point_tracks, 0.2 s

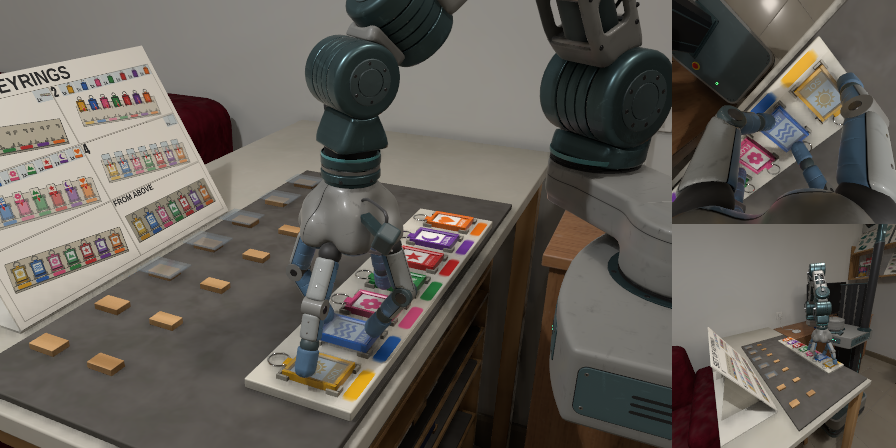R 14 101 745, 0 92 40, -89 -18 41, 38, tips 0 -29 156, 97 0 156, 0 28 156, -97 0 156. Camera 1276, 0 -92 -39
0: (349.1, 213.5, 0.697)
1: (372.3, 321.4, 0.733)
2: (324.5, 309.1, 0.756)
3: (0.000, -0.029, 0.156)
4: (0.097, 0.000, 0.156)
5: (0.000, 0.028, 0.156)
6: (-0.097, 0.000, 0.156)

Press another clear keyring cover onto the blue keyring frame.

0: (349.1, 214.9, 0.698)
1: (365.9, 321.1, 0.736)
2: (330.4, 311.9, 0.754)
3: (0.000, -0.026, 0.156)
4: (0.098, 0.000, 0.155)
5: (0.000, 0.024, 0.154)
